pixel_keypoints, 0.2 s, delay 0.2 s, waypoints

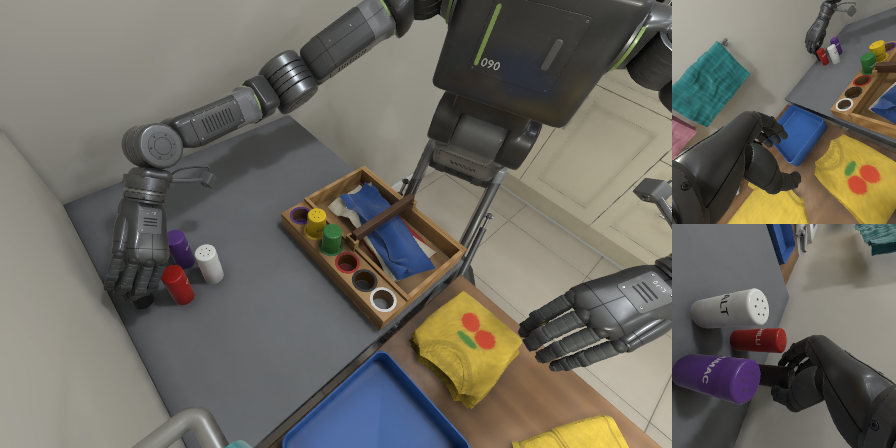R -338 91 573, -59 71 38, 51 70 -50, 30, tips 16 27 124, 22 72 125, 4 72 125, -12 66 121, -27 69 109. L 280 139 451, -25 64 73, 93 -6 37, 55, tips 15 -12 124, 21 -82 125, 4 -82 125, -13 -83 122, -27 -85 109. Base. Camera 608, 8 -62 -78

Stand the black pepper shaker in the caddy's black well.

R319485454288554452293579465t501512497i500492499m500496499r500500500l500500500 L788586504730648506688665500t499500500i500500500m500500500r501501500 B500500500
